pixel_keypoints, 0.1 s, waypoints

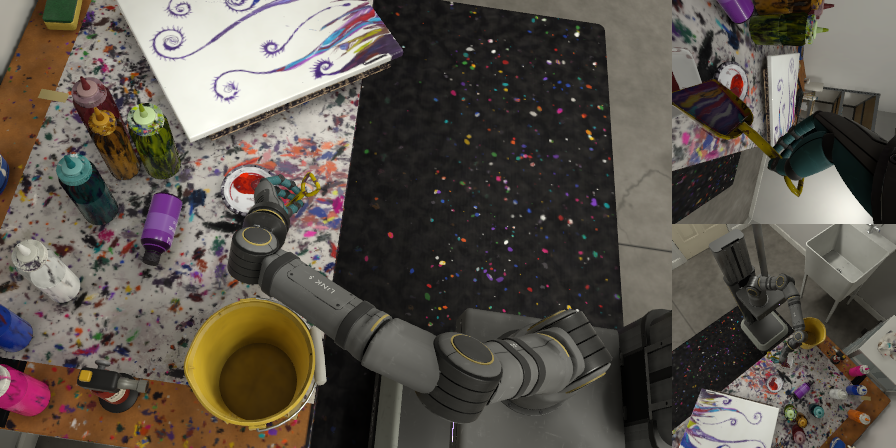R -70 -43 1034, 57 -5 82, -52 -80 31, 6, tips 12 28 105, 18 46 105, 3 47 105. Camera 1116, 6 -41 -91

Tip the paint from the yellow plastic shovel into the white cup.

R431435513470448523464436520t502514495i499491497m500496498
